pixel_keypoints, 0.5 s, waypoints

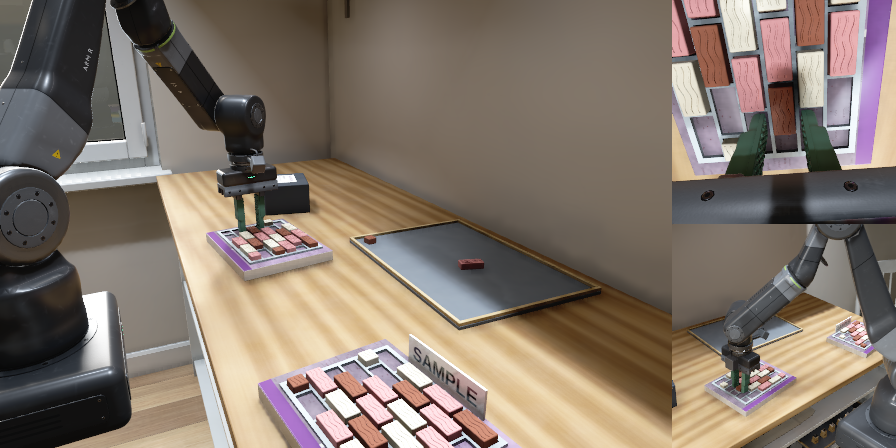R -175 3 1021, 2 95 32, -87 18 -47, 28. Base. Camera 370, -2 -95 -32

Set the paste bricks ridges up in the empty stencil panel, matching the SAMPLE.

R413403491429486492407493491 B500500500
